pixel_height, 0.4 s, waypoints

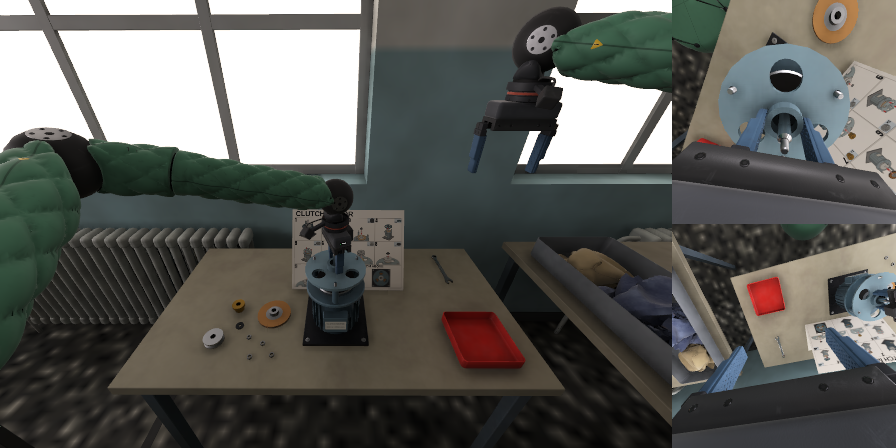R 342 164 508, 0 100 0, -100 0 0, 110. L -1 467 567, 0 100 0, -33 0 94, 47. Base. Head 0 30. Camera 705, 0 51 86, 100 0 0

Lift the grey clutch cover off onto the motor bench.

R501165541 L335253273500500500490 E499500
